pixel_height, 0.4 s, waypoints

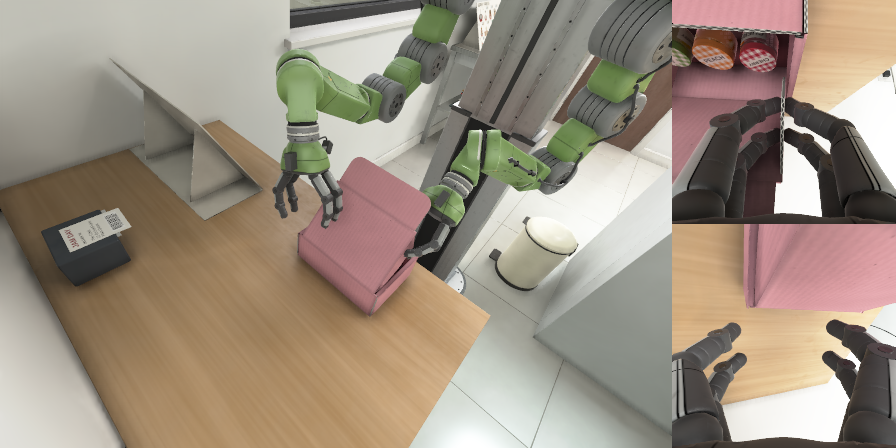R -5 453 462, 13 92 -36, 83 -30 -46, 85, tips 18 -50 147, 18 50 147, -18 51 147, -18 -51 147. L 205 482 405, -51 67 -54, 74 3 -67, 0, tips 18 5 146, 18 -8 146, -18 -7 146, -18 5 146. Base. Camera 619, 8 72 69, 99 -11 0

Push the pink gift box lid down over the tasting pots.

R326246154512486482500t500500500i500500500m500500500r500500500 L407250136500500500500t500478487i500532480m500530481r500472482 B500500500
